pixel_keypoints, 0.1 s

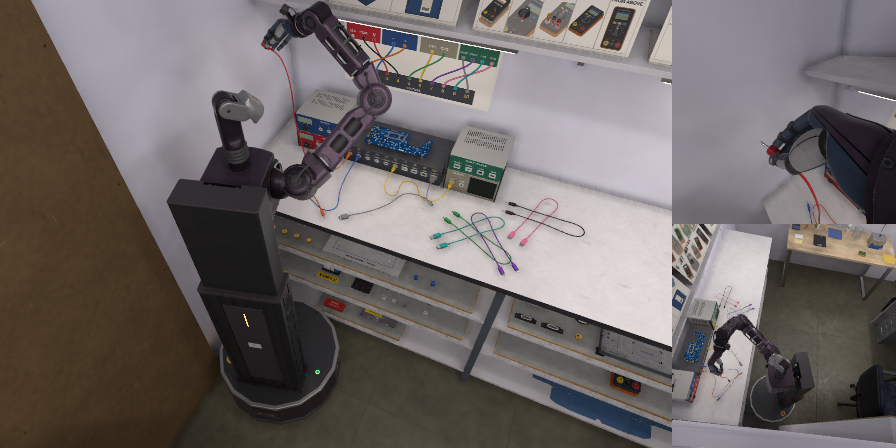R -201 -530 1373, -72 55 43, -18 -74 65, 7, tips 14 28 105, 19 48 106, 4 47 106, -11 41 103, -24 41 92. Base. Camera 2125, -3 -65 -76

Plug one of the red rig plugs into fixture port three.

R459185499432232502431228497t500522492i498487495m500492496r501499499l500500500 B500500499
